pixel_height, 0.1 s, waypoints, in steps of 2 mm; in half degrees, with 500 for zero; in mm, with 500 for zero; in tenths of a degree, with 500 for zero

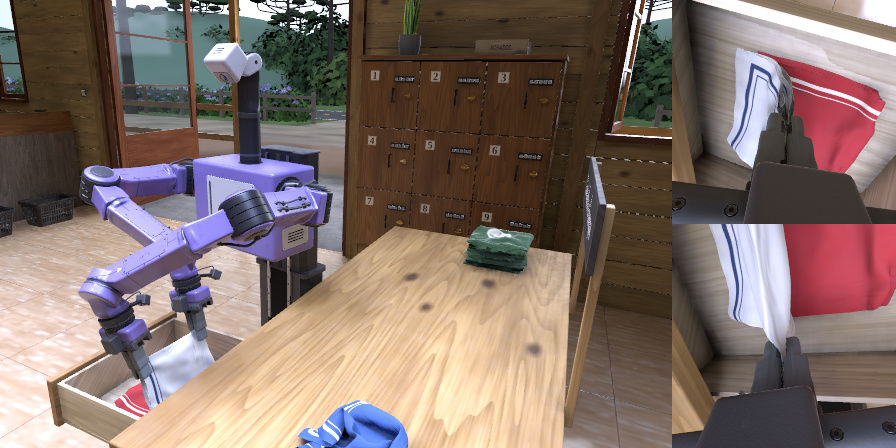R -332 621 1060, 20 97 -12, -87 23 43, 6. L -413 621 898, 27 96 4, -88 23 42, 6. Base. Camera 1414, 1 29 96, 100 -2 0

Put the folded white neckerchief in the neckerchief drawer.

R192339385502500504501 L135376385500500501499 B500500500
